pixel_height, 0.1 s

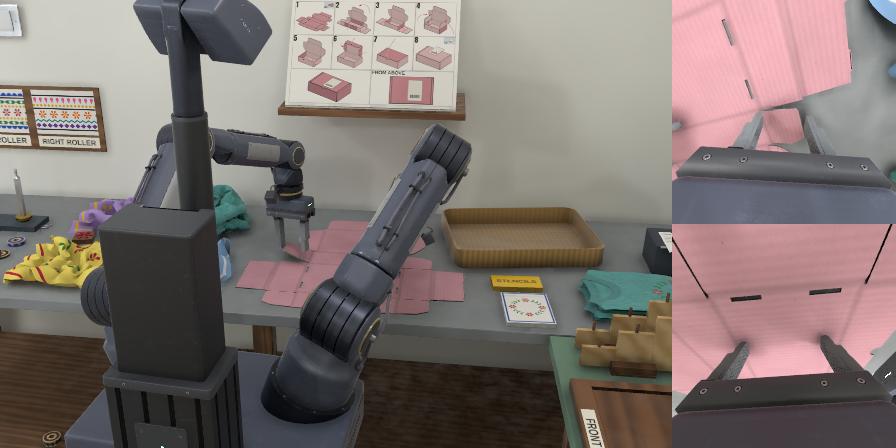R 71 783 1549, -37 93 5, -14 0 -99, 100. L -110 758 1662, 5 100 -9, -87 8 49, 57. Base. Camera 801, 0 39 92, 100 1 0

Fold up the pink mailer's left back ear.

R368278005500500500501 L296239059507529498499 B500500500
